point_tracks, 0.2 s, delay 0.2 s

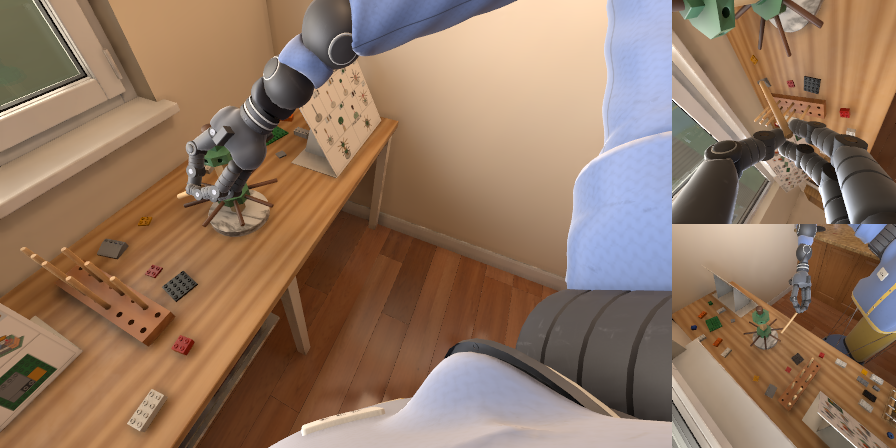R -262 -75 563, -72 53 44, 58 82 -4, 0, tips 0 -9 175, 15 15 178, -15 4 175. Base. Camera 689, 0 -65 -76
0: (234.1, 142.7, 0.511)
1: (195.1, 179.4, 0.564)
2: (200.9, 187.9, 0.563)
3: (0.000, -0.009, 0.175)
4: (0.015, 0.015, 0.178)
5: (-0.015, 0.004, 0.175)
base: (0.000, 0.000, 0.000)

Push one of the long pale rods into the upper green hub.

0: (293.8, 139.2, 0.549)
1: (246.7, 166.9, 0.597)
2: (253.4, 174.7, 0.604)
3: (0.000, 0.001, 0.171)
4: (0.015, 0.000, 0.171)
5: (-0.015, 0.000, 0.173)
